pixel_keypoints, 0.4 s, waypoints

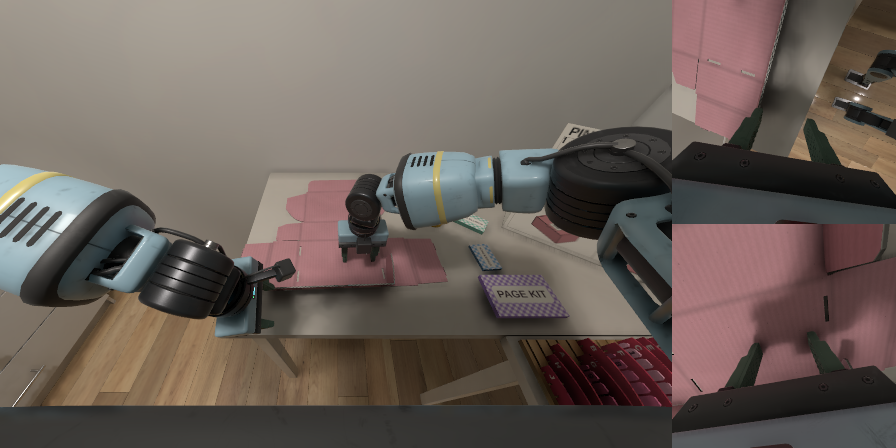R 61 87 595, 0 67 74, 100 -3 2, 64. L -133 157 435, 14 46 88, 12 87 -47, 58. Base. Head 0 48. Camera 515, 0 -67 -74

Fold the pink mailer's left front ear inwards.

R526506513505551510538550511 L405625607432665589436606579 B500500500 E497499
